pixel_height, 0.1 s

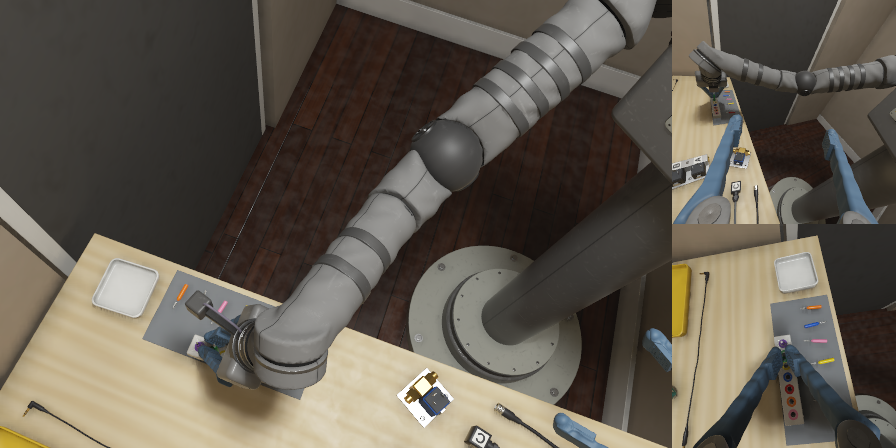R -116 844 169, -47 87 16, 32 0 95, 5. L 341 586 85, -54 37 76, 78 -14 62, 124. Camera 906, 7 91 41, 100 -8 0

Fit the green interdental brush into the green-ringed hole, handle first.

R207345057500500501495 L610383320
